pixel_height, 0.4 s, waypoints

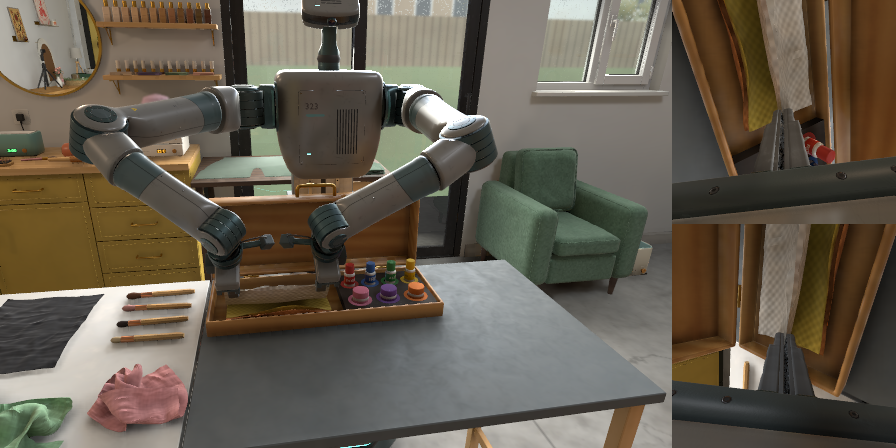R -237 528 929, -10 81 57, 14 58 -80, 2. L -32 528 964, -9 82 57, -14 -58 81, 2. Base. Camera 600, 0 36 93, 100 -1 0

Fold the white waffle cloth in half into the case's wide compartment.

R233301052500500500498 L321295052500500500498 B500500500
